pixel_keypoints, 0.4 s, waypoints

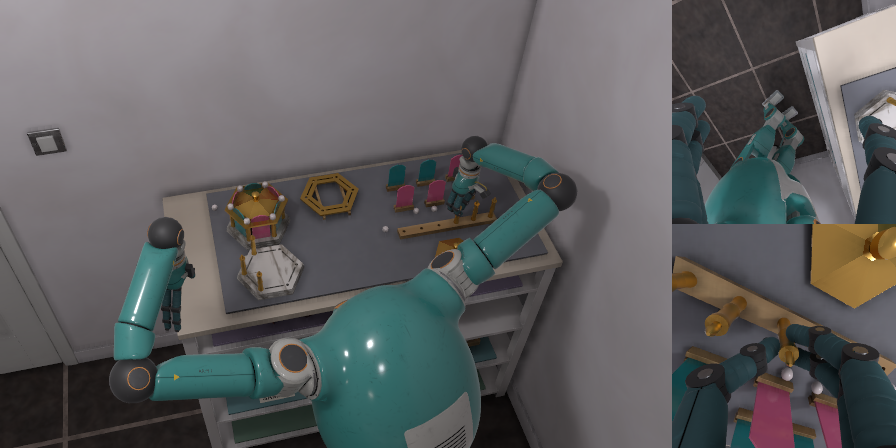R 368 -47 2144, -5 67 74, -72 49 -49, 5, tips 0 -12 145, 12 10 146, -12 11 146. L -358 174 1681, -2 65 76, 16 -74 65, 126, tips 0 75 145, 12 -74 147, -12 -74 147. Base. Camera 1682, 1 -65 -76

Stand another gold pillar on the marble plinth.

R629423489623465488620468490t500506498i500494498m500494498 B500500500
